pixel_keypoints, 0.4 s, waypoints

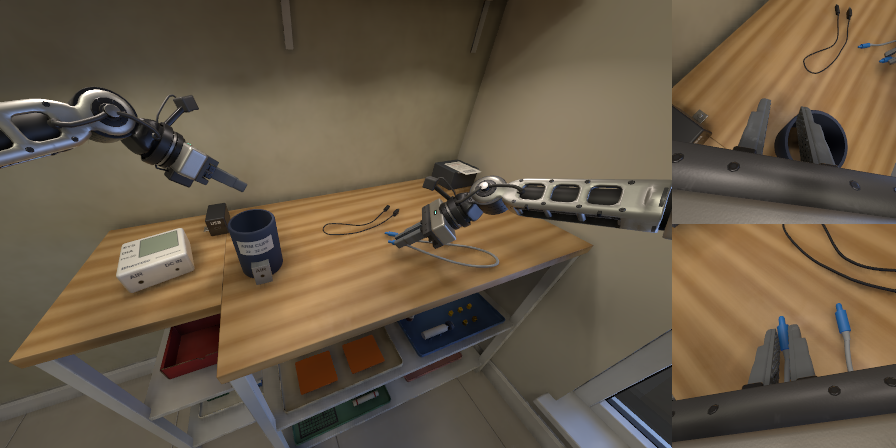R 160 41 554, -68 46 57, 28 -56 78, 11. L -214 -88 476, 50 28 82, 71 41 -57, 29. Base. Head -12 35. Camera 398, 0 -81 -58

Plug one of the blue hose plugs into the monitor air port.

R614487310559526363561518350 L338392500 B500500500 E499497
